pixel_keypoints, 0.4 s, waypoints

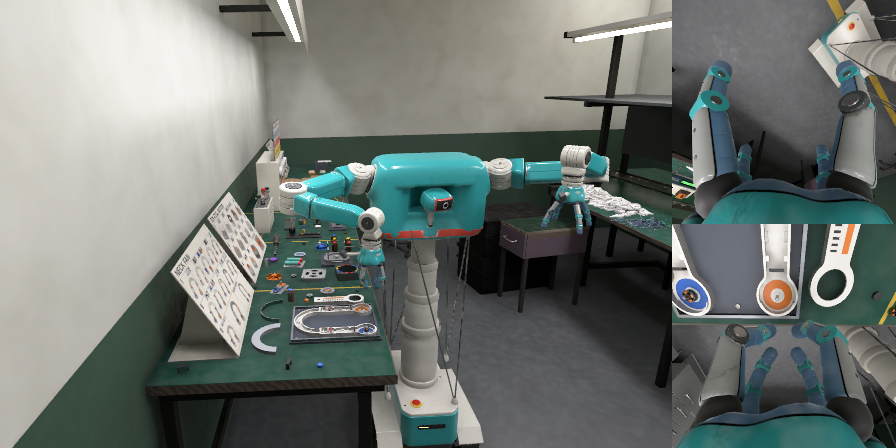R 112 192 1460, 2 95 30, 66 -24 71, 28, tips 0 -21 123, 20 0 123, 0 20 123, -20 0 123. L 736 -1 1452, 2 95 30, -100 4 -5, 126, tips 0 73 123, 73 0 123, 0 -73 123, -73 0 123. Base. Camera 1516, -2 -96 -30

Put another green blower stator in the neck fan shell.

R534535501528591498539583503i500500500m500501500r500500500 L733442501706498501750496501t500500500 B436500499
